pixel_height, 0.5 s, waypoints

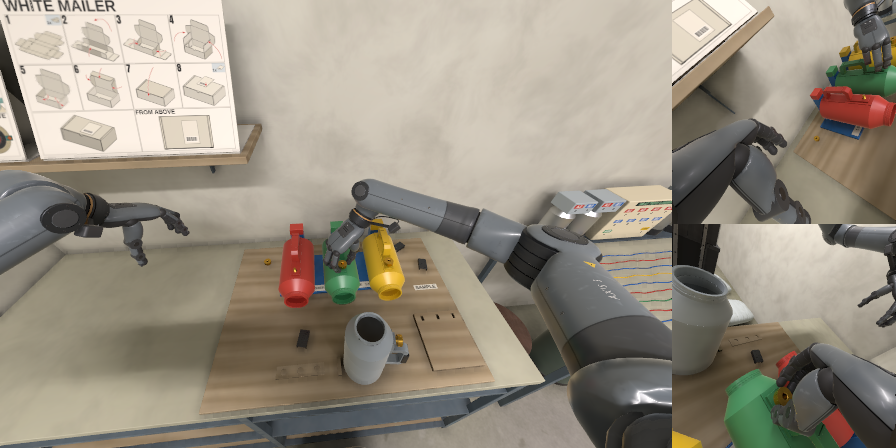R 20 530 426, 0 100 0, -86 0 -51, 24, tips 15 27 123, 25 67 124, 6 67 124, -13 40 62. L -405 387 371, -1 100 0, -35 0 -94, 87, tips 17 5 123, 28 -98 125, 6 -99 125, -17 -99 121. Base. Head -5 41. Camera 724, 0 66 75, 100 0 0

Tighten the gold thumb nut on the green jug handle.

R342263195500458499486t503514497i499493499m500493499r500500503 L161243337500500500501t500501501i500500500m500500500r500500500 B500500500 E500500
